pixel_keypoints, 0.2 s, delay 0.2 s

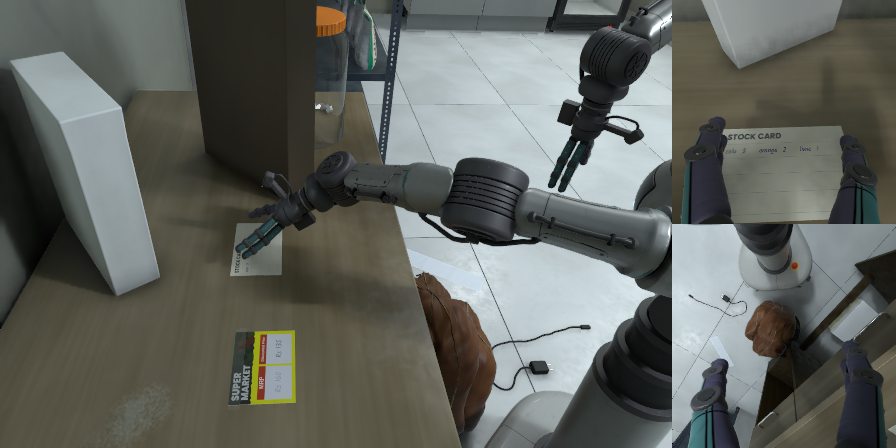R 351 -79 756, -4 79 61, -67 43 -60, 83, tips 0 -50 96, 8 49 97, -8 49 97. L -134 12 787, -84 45 30, 1 -56 83, 83, tips 0 50 96, 8 -49 97, -8 -49 97. Camera 531, 4 -79 -61

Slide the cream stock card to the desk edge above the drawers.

R764305506 L473473522414499515406556518
